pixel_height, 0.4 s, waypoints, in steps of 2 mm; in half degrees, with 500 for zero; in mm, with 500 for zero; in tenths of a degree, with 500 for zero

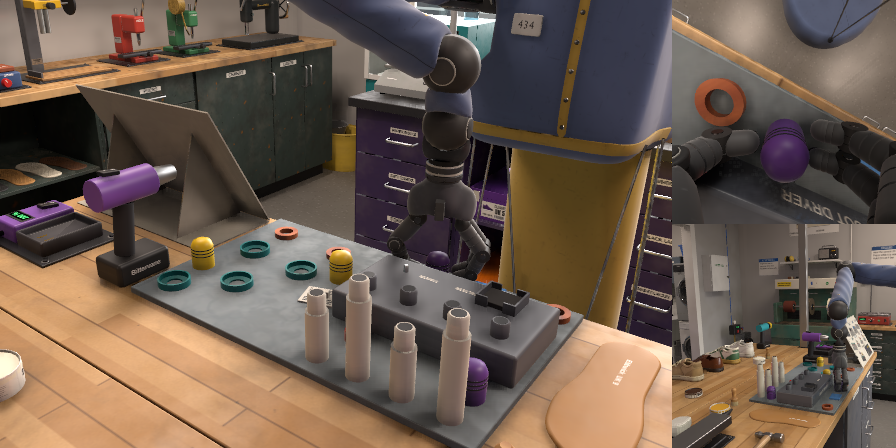R 174 526 1004, 0 100 0, 97 0 -23, 47, tips 0 -35 159, 15 34 161, -15 34 161. Base. Camera 1428, 0 39 92, 100 0 0

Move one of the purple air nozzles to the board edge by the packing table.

R436274451501499499479t500511500i500489499m500489499 B500501500
